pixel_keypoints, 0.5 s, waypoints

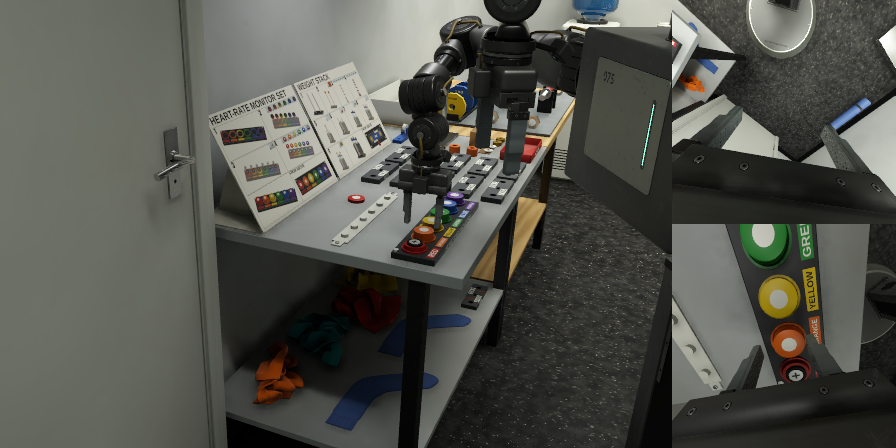R 197 -9 1568, -2 92 38, 92 17 -37, 60. L 220 -99 946, -2 92 39, 11 39 -92, 110. Base. Camera 656, 2 -92 -39

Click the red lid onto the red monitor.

R545377593528442590558450591 L668259500 B500500500
